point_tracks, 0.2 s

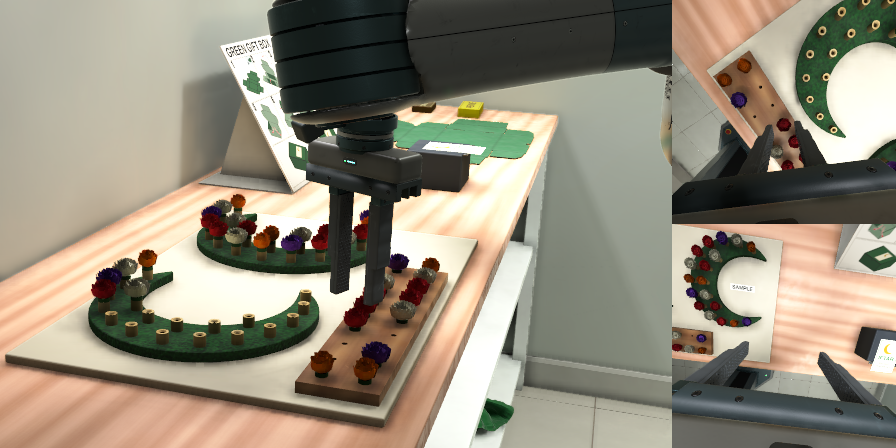R 115 -224 1562, -4 96 28, 29 -26 92, 128. L 24 73 1121, -5 96 28, -76 -22 61, 39. Base. Camera 1317, 4 -96 -28
0: (411.3, 6.6, 1.528)
1: (395.9, 89.0, 1.494)
2: (416.7, 77.6, 1.630)
10: (361.2, 185.3, 1.087)
11: (336.0, 280.0, 1.139)
12: (375.8, 293.0, 1.103)
base: (0.000, 0.000, 0.000)

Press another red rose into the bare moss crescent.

0: (411.3, 6.6, 1.528)
1: (395.9, 89.1, 1.494)
2: (416.7, 77.6, 1.630)
10: (361.4, 186.8, 1.088)
11: (336.7, 281.5, 1.139)
12: (376.6, 294.4, 1.103)
